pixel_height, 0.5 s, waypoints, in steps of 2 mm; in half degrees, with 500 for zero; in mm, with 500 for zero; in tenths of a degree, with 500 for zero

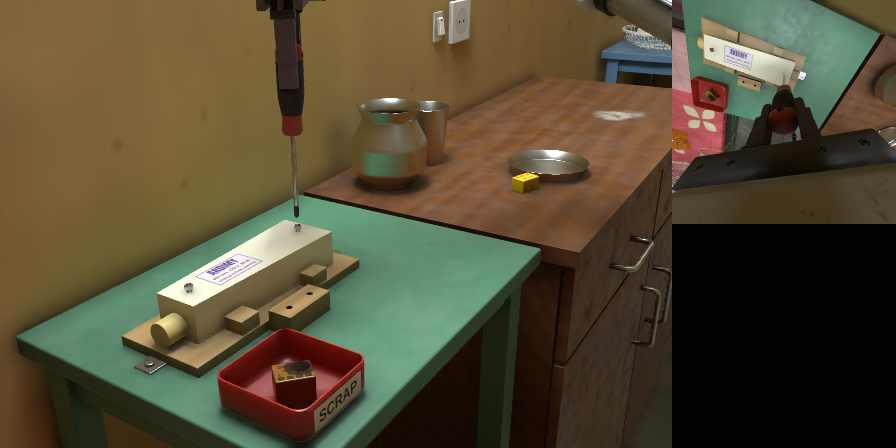R -54 154 798, 1 100 0, 6 0 100, 31. Base. Camera 1179, -1 39 92, 100 3 0

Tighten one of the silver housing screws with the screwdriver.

R290078510500500500490 B500500500
